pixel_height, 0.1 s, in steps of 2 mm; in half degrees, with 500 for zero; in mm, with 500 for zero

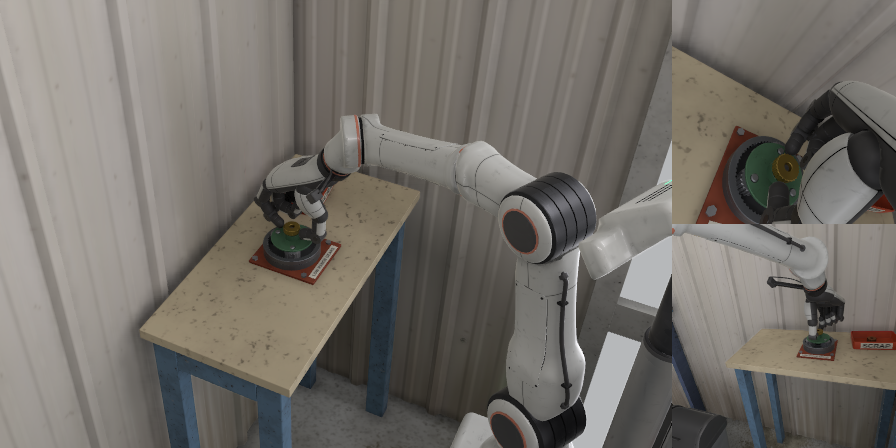R -59 1081 1245, 1 100 0, -82 1 57, 21, tips 24 37 154, 24 97 156, 9 62 105, -14 57 94, -30 56 84. Camera 1880, 1 65 76, 100 -2 0

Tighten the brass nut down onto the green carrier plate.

R291231400500476501500t500500500i500500500m500500500r500500500l501500500
